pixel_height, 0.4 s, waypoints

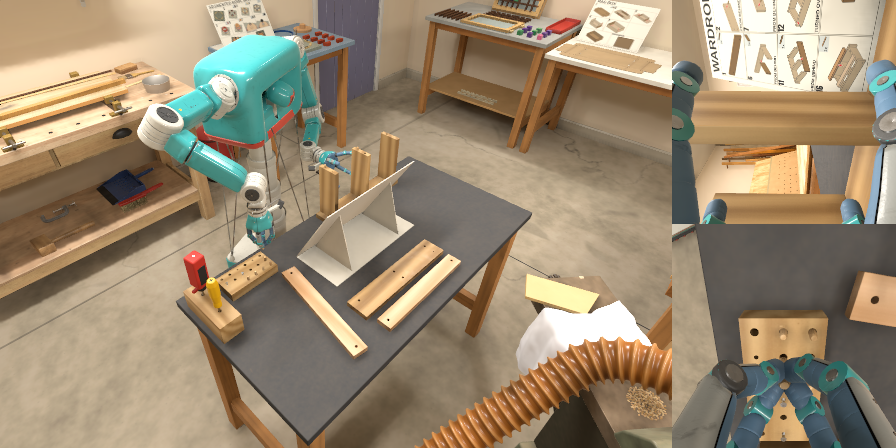R -228 921 988, 1 100 0, 1 0 -100, 3, tips 0 -7 123, 7 0 123, 0 9 123, -9 0 123. L 46 921 1412, 74 -1 -67, -47 71 -53, 126, tips 0 73 123, 72 0 123, 0 -73 123, -72 0 123. Base. Camera 1033, 0 65 76, 100 -1 0

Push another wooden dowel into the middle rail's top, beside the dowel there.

R284211177500500500498t500513492i483500489m500479487r521500486 L345169112500500500500t500500500i500500500m500500500r500500500 B500500500
